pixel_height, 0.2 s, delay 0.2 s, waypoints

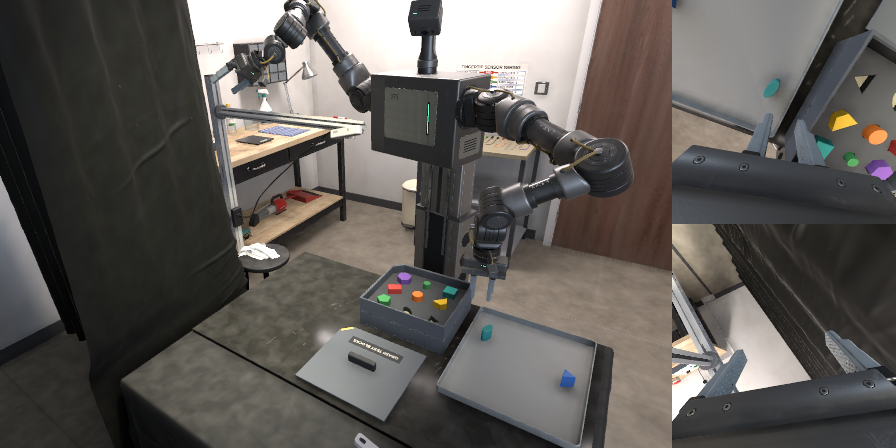R -380 158 1455, -86 50 7, -31 -41 -86, 110. L 375 684 948, 0 100 0, -92 0 39, 32. Base. Camera 815, -2 43 90, 100 4 0

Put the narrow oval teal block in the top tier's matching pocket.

R224084656 L487306106500552501500 B500500500
